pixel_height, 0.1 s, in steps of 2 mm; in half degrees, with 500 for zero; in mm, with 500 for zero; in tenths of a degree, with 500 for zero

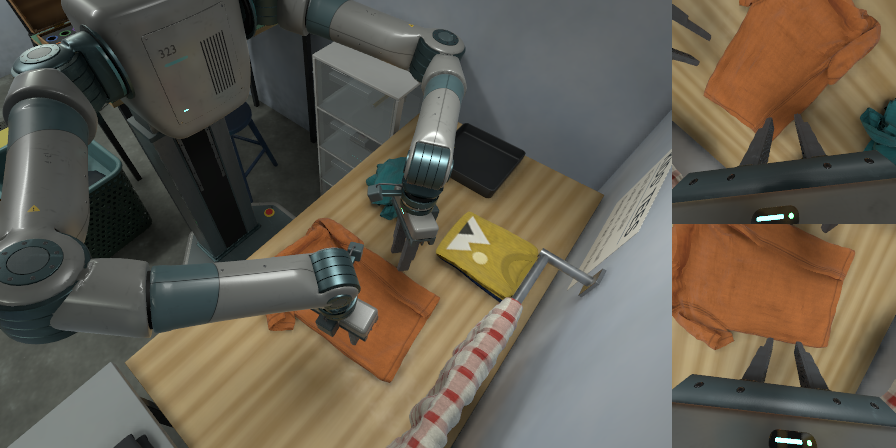R 15 723 244, 9 100 4, 84 -5 -53, 40. L 142 712 409, -6 99 -12, -19 11 98, 39. Base. Camera 1608, 0 82 57, 100 0 0

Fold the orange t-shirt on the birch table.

R354339437501505499500 L406266442500481503497 B500500500
